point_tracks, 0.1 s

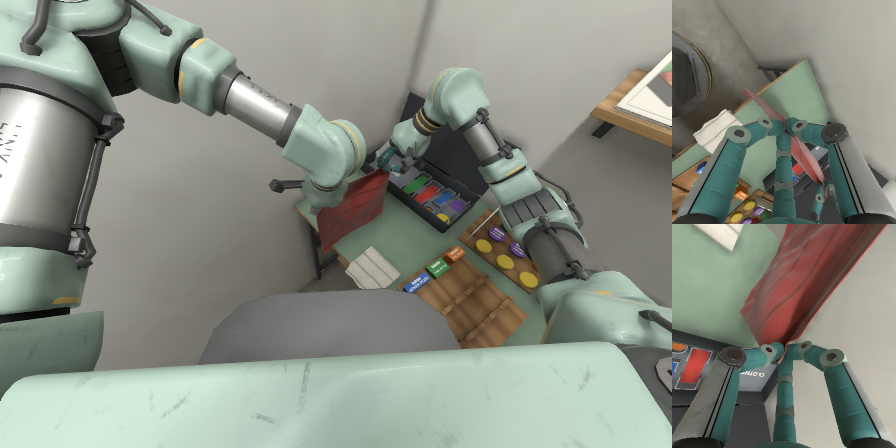R 135 -161 646, -39 39 83, -61 -79 8, 0, tips 0 -8 143, 6 6 143, -5 5 142. L -37 -58 559, -13 18 98, -59 -80 6, 0, tips 0 9 145, 5 -5 144, -5 -3 144. Base. Head -3 56. Camera 1491, 0 -55 -83
0: (412.8, 134.4, 0.546)
1: (386.0, 167.7, 0.645)
2: (381.4, 162.2, 0.647)
3: (0.000, -0.008, 0.143)
4: (0.006, 0.006, 0.143)
5: (-0.005, 0.005, 0.142)
10: (323.9, 181.2, 0.442)
11: (317.0, 195.5, 0.559)
12: (321.9, 202.1, 0.558)
13: (0.000, 0.009, 0.145)
14: (0.005, -0.005, 0.144)
15: (-0.005, -0.003, 0.144)
base: (0.000, 0.000, 0.000)
head: (-0.052, 0.979)

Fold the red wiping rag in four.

0: (408.3, 137.9, 0.564)
1: (384.9, 172.1, 0.663)
2: (376.3, 161.5, 0.666)
3: (0.000, 0.012, 0.130)
4: (-0.018, -0.011, 0.122)
5: (0.017, -0.009, 0.123)
10: (321.8, 182.2, 0.457)
11: (312.4, 191.6, 0.575)
12: (323.3, 206.4, 0.573)
13: (0.000, -0.014, 0.130)
14: (-0.022, 0.012, 0.120)
15: (0.021, 0.012, 0.121)
